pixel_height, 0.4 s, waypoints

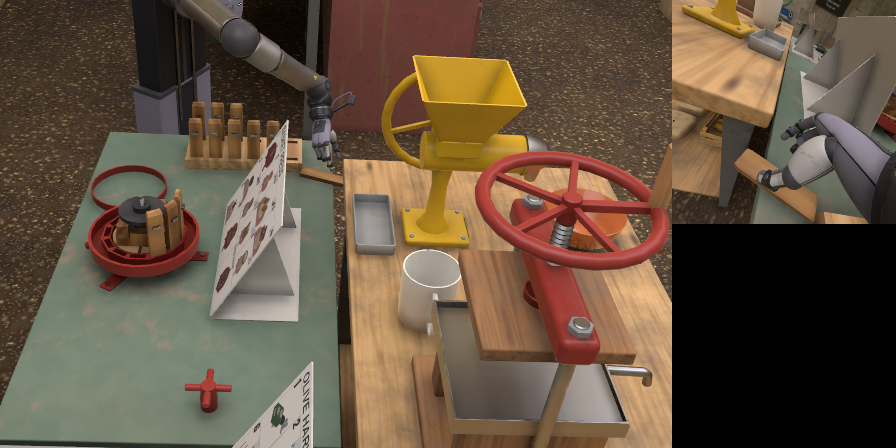R 69 1155 1803, 40 91 -13, -29 -1 -96, 34, tips 13 7 105, 13 71 106, 5 37 63, -8 34 55. Base. Camera 1225, 4 60 80, 100 -6 0

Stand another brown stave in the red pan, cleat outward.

R334165055500505498501t500501500i500499499m500500499r500499499 B500500500
